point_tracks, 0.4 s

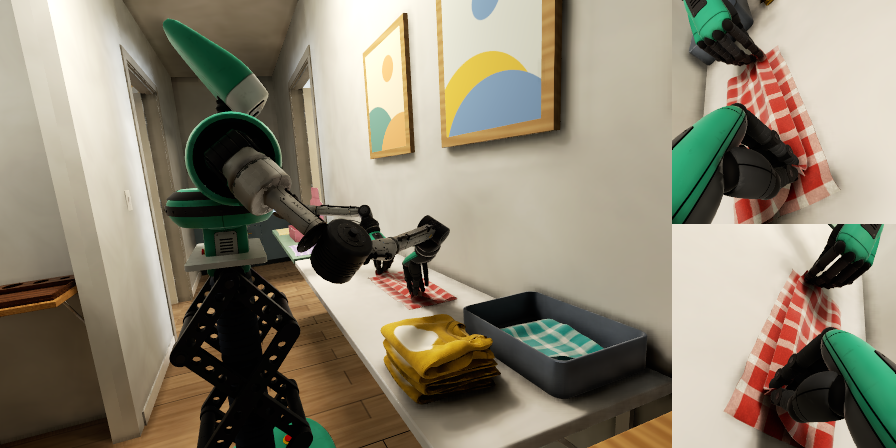R 231 196 964, 10 98 15, -23 -12 97, 0, tips 15 42 124, 22 52 126, 3 49 126, -12 47 122, -27 49 109. L 158 166 1195, 10 98 16, -36 -12 93, 0, tips 15 -41 125, 21 -53 126, 5 -49 127, -13 -47 122, -28 -49 109. Base. Camera 408, -9 -98 -16
0: (410.5, 249.8, 0.947)
1: (414.9, 290.4, 0.954)
2: (411.8, 288.3, 0.974)
3: (0.015, 0.042, 0.124)
4: (0.022, 0.052, 0.126)
5: (0.003, 0.049, 0.126)
6: (-0.012, 0.047, 0.122)
7: (-0.027, 0.049, 0.109)
10: (375.5, 236.4, 1.175)
11: (376.9, 267.8, 1.204)
12: (379.5, 269.1, 1.185)
13: (0.015, -0.041, 0.125)
14: (0.021, -0.053, 0.126)
15: (0.005, -0.049, 0.127)
16: (-0.013, -0.047, 0.122)
17: (-0.028, -0.049, 0.109)
base: (0.000, 0.000, 0.000)

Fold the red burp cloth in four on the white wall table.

0: (408.6, 251.5, 0.945)
1: (413.0, 292.2, 0.952)
2: (409.9, 290.0, 0.972)
3: (0.021, 0.080, 0.102)
4: (0.019, 0.029, 0.115)
5: (0.005, 0.036, 0.119)
7: (-0.027, 0.050, 0.109)
10: (374.5, 237.5, 1.174)
11: (375.9, 268.9, 1.203)
12: (378.5, 270.2, 1.184)
13: (0.021, -0.080, 0.102)
14: (0.019, -0.029, 0.115)
15: (0.005, -0.036, 0.119)
